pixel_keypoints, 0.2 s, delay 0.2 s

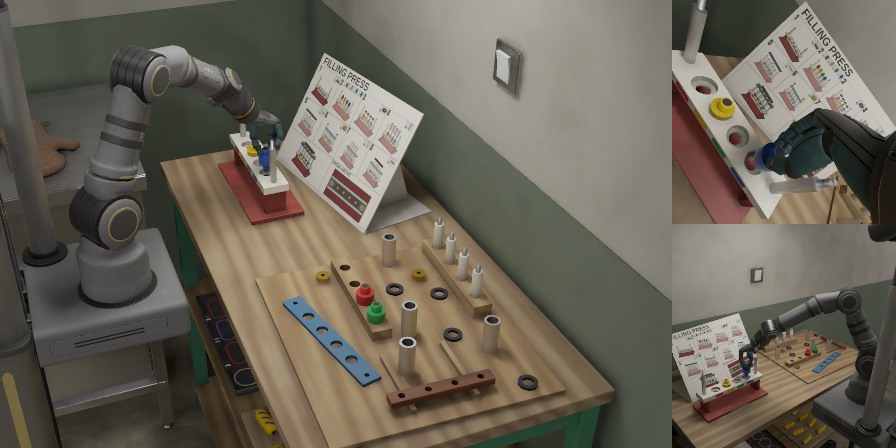R -161 -173 2000, 0 84 54, 81 -32 49, 14, tips 14 24 105, 17 50 106, 4 50 105. Base. Camera 1085, 0 -84 -54

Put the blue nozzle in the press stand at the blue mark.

R429331507426403509435400506t500509498i500494498m500498499 B500500500
